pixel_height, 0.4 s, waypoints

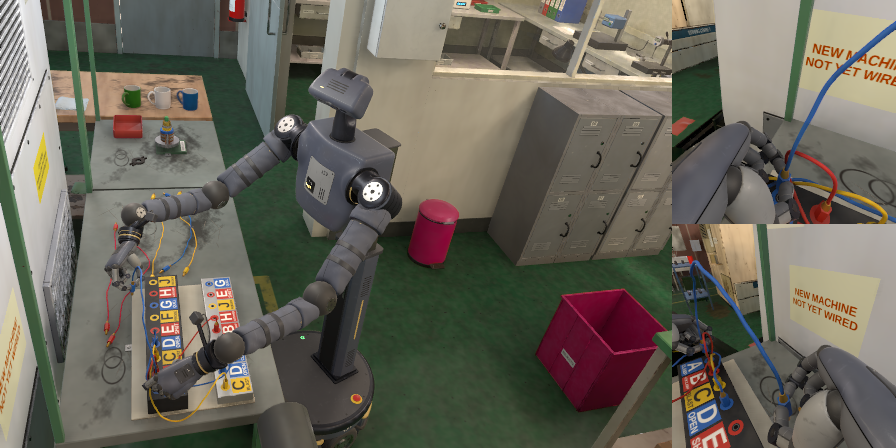R -413 1084 1179, 47 76 -45, -58 -12 -81, 3, tips 18 33 107, 18 57 108, 7 45 61, -10 43 55, -22 43 50. L -290 1145 931, -56 74 38, 58 2 82, 2, tips 18 -34 107, 19 -57 109, 7 -45 63, -10 -43 56, -22 -41 51. Base. Camera 1237, 8 55 83, 99 -14 0

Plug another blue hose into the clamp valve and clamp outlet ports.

R132289153500500500497t500511494i502489493m500500500r500500501l501500500 L153379088498501504498t503474482i505524481m500500500r500500500l501501501 B500500500
